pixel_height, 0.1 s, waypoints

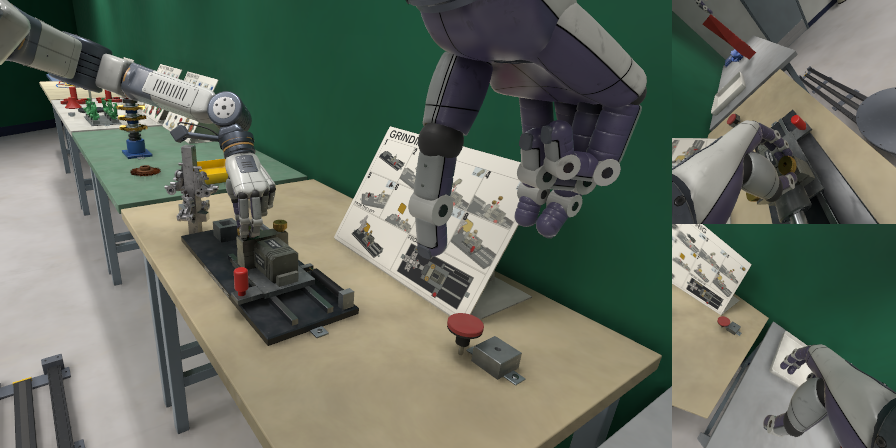R 95 99 252, 0 100 0, 87 0 49, 71, tips 15 4 124, 23 90 126, 6 90 125, -10 41 66, -22 39 59. L -161 346 799, 0 100 0, -50 0 87, 21, tips 15 -29 124, 24 -65 125, 6 -65 125, -10 -43 56, -22 -42 51. Base. Camera 466, 1 38 92, 100 -4 0

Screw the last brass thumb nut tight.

R490221366500500500501t500500500i500500500m500500500r500500500l500500500 L244228120499532499485t501483495i499508498m500506498r500500500l500500500 B500500500
